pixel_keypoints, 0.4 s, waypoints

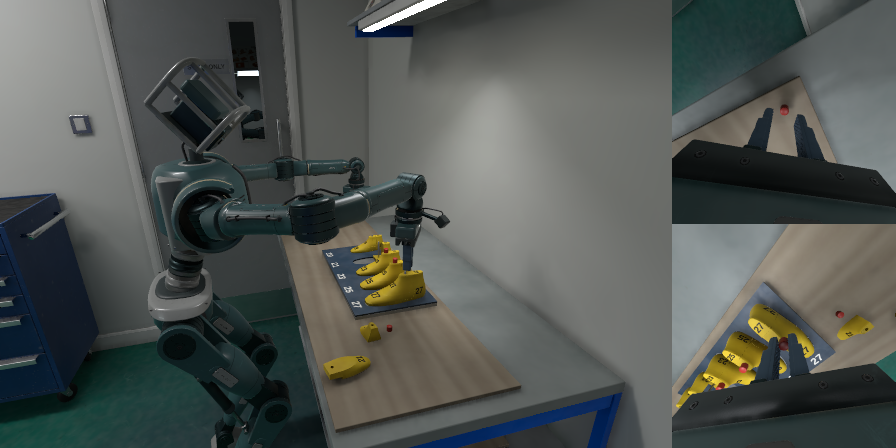R 187 104 966, 4 94 35, -34 34 -88, 13. L 92 -47 1610, 4 94 35, 89 13 -43, 31. Base. Camera 579, -4 -94 -35

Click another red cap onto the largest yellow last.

R570494521569554515568559527 L520442500 B500500500
